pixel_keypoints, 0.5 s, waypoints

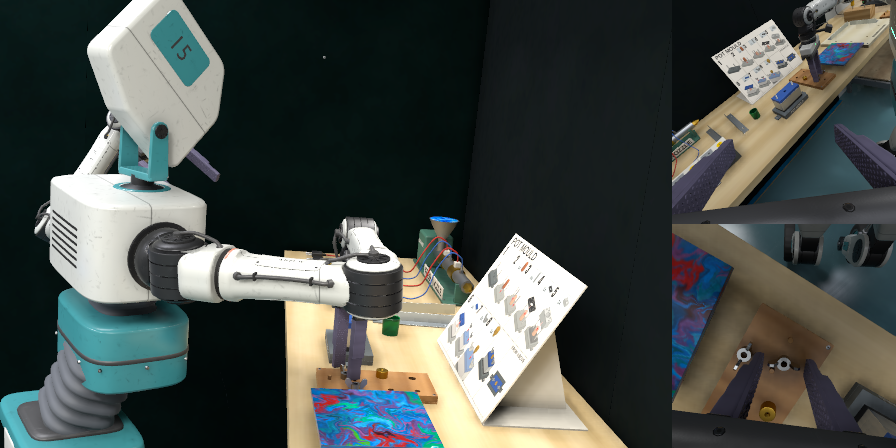R 19 271 1492, -9 98 20, -44 -21 87, 52. L -334 -95 1844, 73 61 -31, -59 32 -74, 128. Base. Camera 1493, 8 -98 -19

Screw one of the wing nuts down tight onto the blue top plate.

R515621500515719507504704494 L324394500 B500500500
